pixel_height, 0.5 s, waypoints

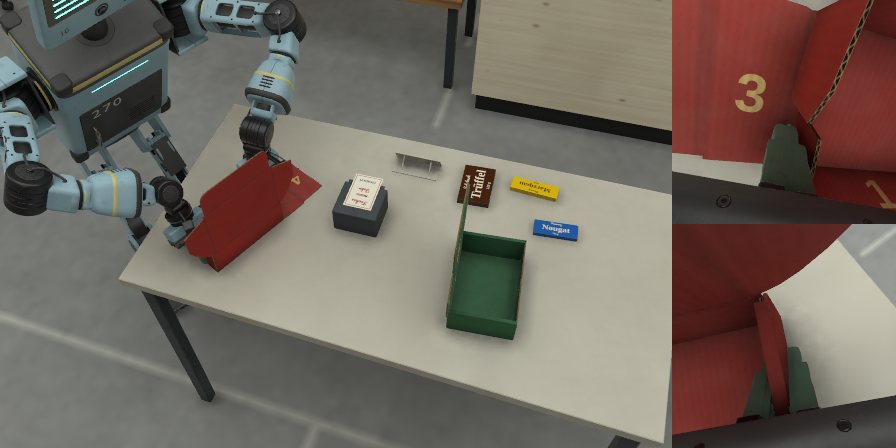R -445 1418 1027, 32 89 -32, -70 -1 -71, 9. L -319 1412 1237, -13 99 -11, -69 -17 -71, 0. Base. Camera 1445, -6 78 62, 100 7 0

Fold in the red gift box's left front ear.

R205256023498499498491 L239197033500500500501 B500500500
